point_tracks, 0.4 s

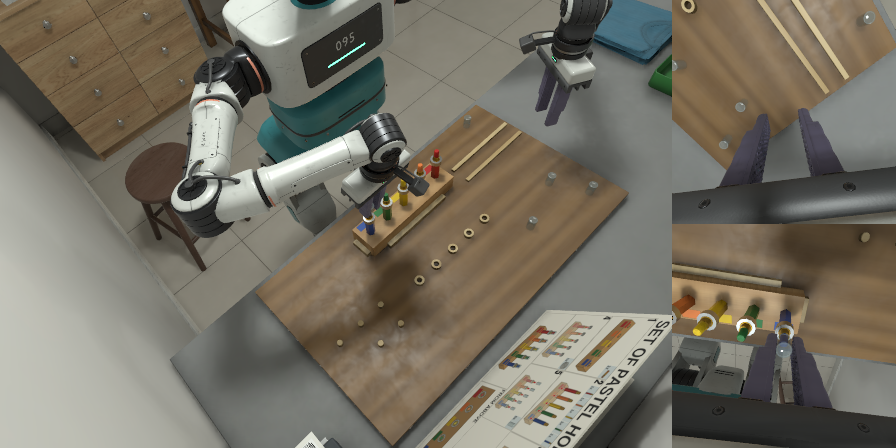R 70 -35 961, -1 38 92, -73 62 -27, 18. L 466 -246 1021, 13 52 84, -21 -82 54, 36. Base. Camera 970, -14 -52 -84
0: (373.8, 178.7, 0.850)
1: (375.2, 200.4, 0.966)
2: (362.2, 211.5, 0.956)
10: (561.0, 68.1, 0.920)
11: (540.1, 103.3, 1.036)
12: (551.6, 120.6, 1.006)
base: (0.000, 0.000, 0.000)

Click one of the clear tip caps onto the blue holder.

0: (374.1, 182.4, 0.859)
1: (374.2, 204.7, 0.973)
2: (364.2, 213.4, 0.965)
10: (560.9, 68.1, 0.920)
11: (540.0, 103.3, 1.036)
12: (551.5, 120.5, 1.006)
